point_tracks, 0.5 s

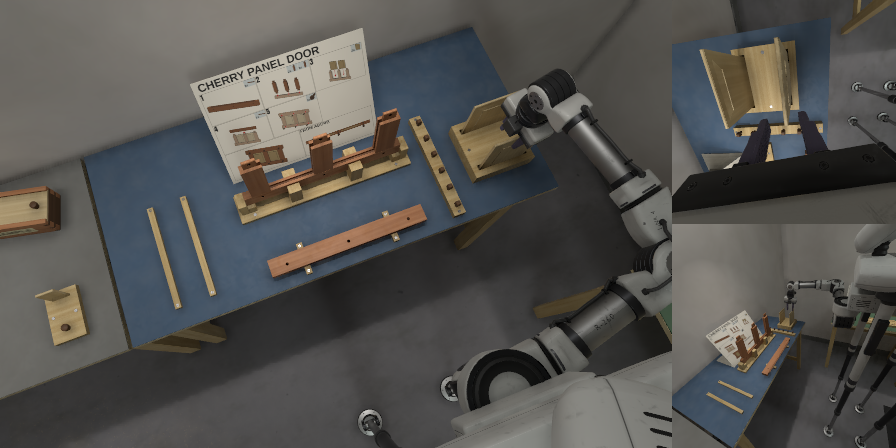R 402 -204 1109, 3 17 98, 46 87 -17, 40. Base. Camera 1228, 0 -28 -96
0: (529.8, 113.2, 0.991)
1: (503.7, 123.1, 1.114)
2: (517.4, 144.9, 1.104)
base: (0.000, 0.000, 0.000)

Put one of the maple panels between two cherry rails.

0: (547.8, 100.1, 1.003)
1: (519.4, 116.4, 1.126)
2: (531.4, 138.3, 1.110)
